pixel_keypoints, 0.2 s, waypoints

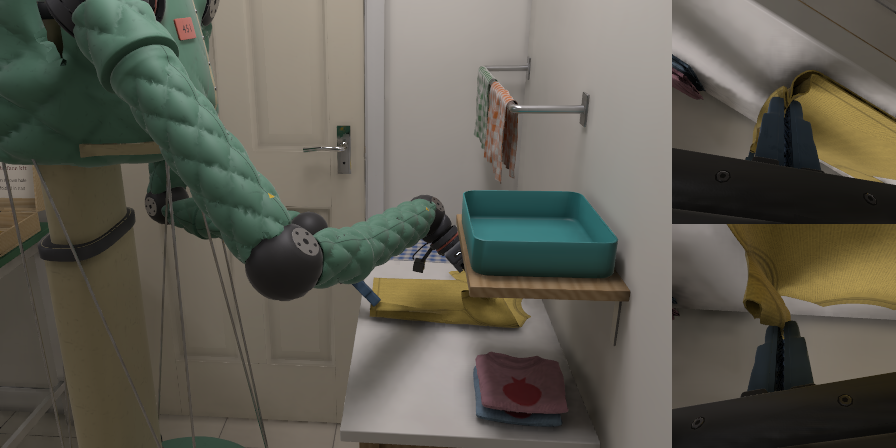R 326 138 1400, 66 75 -2, 11 -6 99, 3. L 83 166 1440, 69 72 -8, 11 1 99, 3. Base. Camera 1477, -2 -94 -34

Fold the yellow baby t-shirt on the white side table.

R613527518650590513648588517 L500550508537609502536610506 B500500500
